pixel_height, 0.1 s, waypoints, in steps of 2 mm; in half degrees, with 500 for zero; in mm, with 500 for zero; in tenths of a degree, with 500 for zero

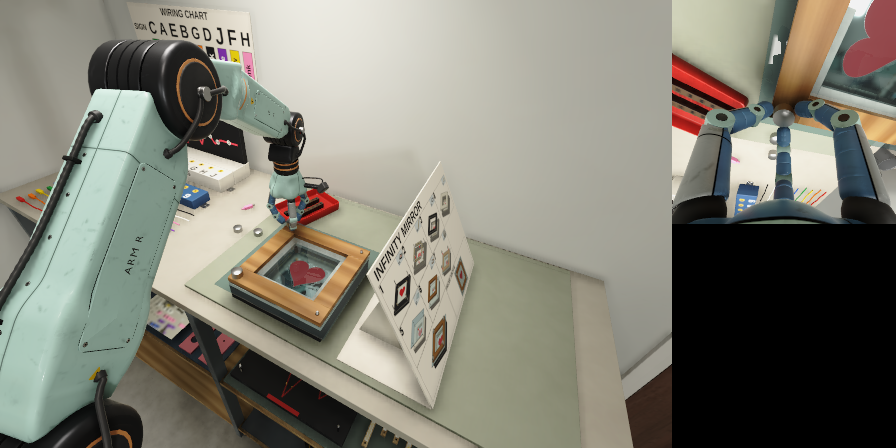R -107 509 673, 0 100 0, -68 0 -73, 30, tips 0 -23 146, 20 12 146, -20 11 146. Base. Camera 1445, 2 61 79, 100 -3 0

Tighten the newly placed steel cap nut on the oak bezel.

R290220468500467500499t500501500i500500500m501500500 B500500500
